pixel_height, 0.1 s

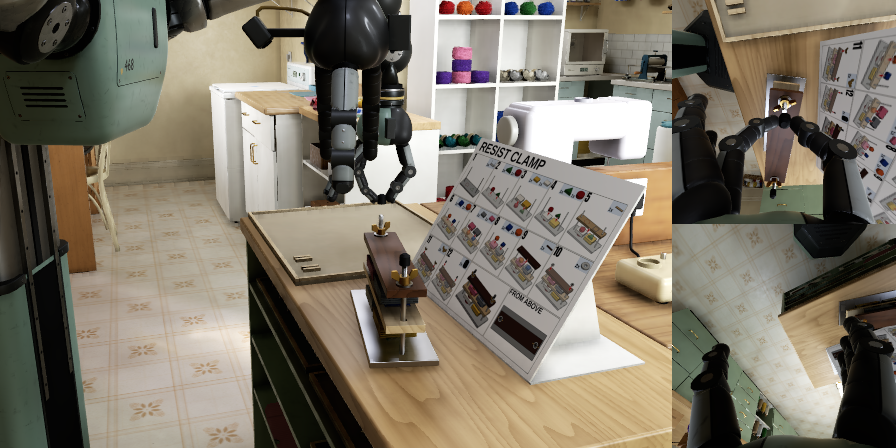R 10 119 622, 0 100 0, 5 0 100, 126, tips 0 -75 145, 23 74 147, 0 74 147, -23 74 147. L 77 266 1080, -2 100 -1, 99 2 12, 11, tips 0 16 145, 23 -88 140, 0 -13 147, -23 -87 140. Base. Camera 461, 0 28 96, 100 0 0

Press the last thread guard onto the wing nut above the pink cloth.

R345157342t500500500i500500500m500500500r500500500 L380197187500500500489t500495498i500500500m500506497r500500500 B500500500
